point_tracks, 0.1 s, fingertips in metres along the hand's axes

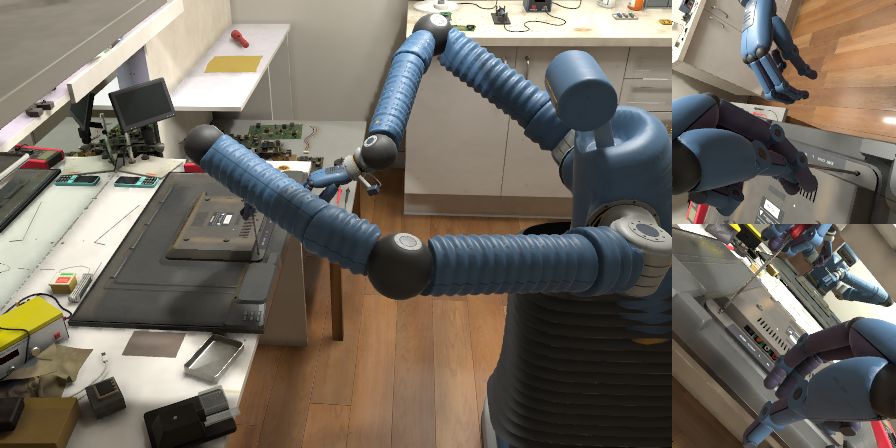R -57 -16 1697, -32 81 49, -95 -25 -19, 35, tips 15 17 144, 24 66 142, 7 66 142, -8 32 70. L -210 -25 1554, -11 79 61, -64 42 -65, 0, tips 16 -51 142, 24 -36 140, 6 -46 142, -9 -36 58. Camera 952, -3 -85 -52
0: (327.2, 175.8, 1.639)
1: (322.6, 219.2, 1.702)
2: (301.9, 213.7, 1.692)
3 thumb: (0.015, 0.017, 0.144)
4 index: (0.024, 0.066, 0.142)
5 middle: (0.007, 0.066, 0.142)
6 ring: (-0.008, 0.032, 0.070)
10: (244.5, 168.2, 1.481)
11: (240.1, 213.7, 1.548)
12: (246.4, 210.1, 1.561)
13 thumb: (0.016, -0.051, 0.142)
14 index: (0.024, -0.036, 0.140)
15 middle: (0.006, -0.046, 0.142)
16 ring: (-0.009, -0.036, 0.058)

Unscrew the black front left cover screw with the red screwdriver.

0: (327.2, 175.9, 1.639)
1: (322.6, 219.3, 1.702)
2: (301.8, 213.7, 1.692)
6 ring: (-0.008, 0.031, 0.070)
10: (246.4, 169.1, 1.482)
11: (241.3, 214.5, 1.548)
12: (247.6, 211.0, 1.561)
13 thumb: (0.016, -0.074, 0.134)
14 index: (0.018, -0.028, 0.135)
15 middle: (0.004, -0.023, 0.129)
